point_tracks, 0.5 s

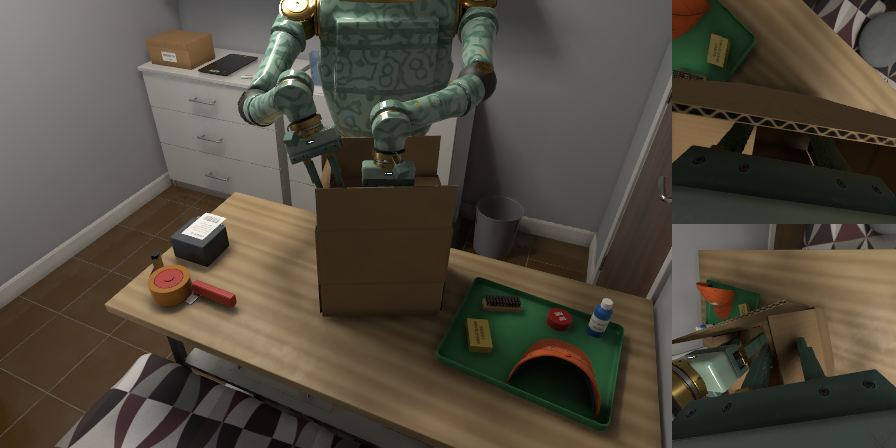R -13 -84 1057, 35 88 31, -93 28 24, 35. L 112 -20 1085, 0 90 43, -100 -1 3, 73. Base. Camera 919, -2 -80 -60
0: (308.9, 132.5, 1.020)
1: (340.8, 180.5, 1.050)
2: (317.4, 188.1, 1.064)
10: (387.4, 162.8, 1.033)
11: (364.3, 213.7, 1.086)
12: (406.0, 214.2, 1.083)
base: (0.000, 0.000, 0.000)

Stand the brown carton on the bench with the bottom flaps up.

0: (315.1, 130.4, 1.015)
1: (349.8, 177.2, 1.047)
2: (321.6, 186.8, 1.062)
10: (391.3, 164.7, 1.036)
11: (372.6, 215.8, 1.089)
12: (406.6, 215.1, 1.088)
